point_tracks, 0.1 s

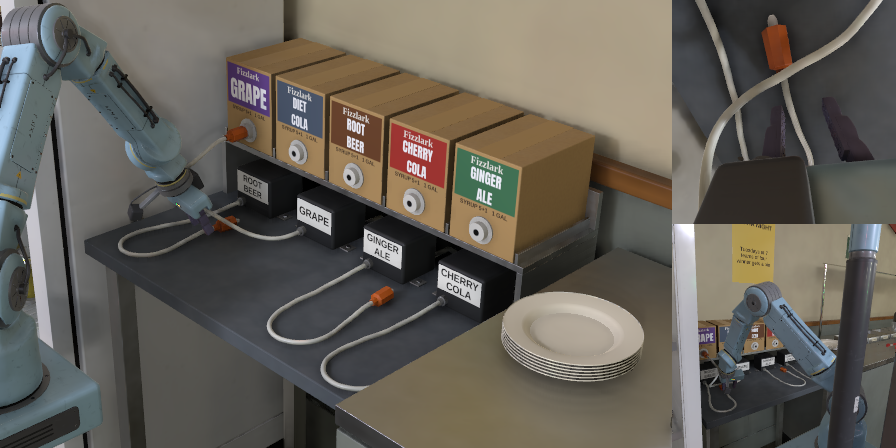R -268 -9 2143, 32 70 64, 60 37 -71, 38. Base. Camera 992, 2 -90 -45
0: (168.9, 172.5, 2.067)
1: (186.9, 212.9, 2.164)
2: (202.6, 224.1, 2.123)
base: (0.000, 0.000, 0.000)

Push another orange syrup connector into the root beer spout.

0: (171.3, 175.7, 2.089)
1: (189.0, 215.5, 2.186)
2: (204.6, 226.6, 2.144)
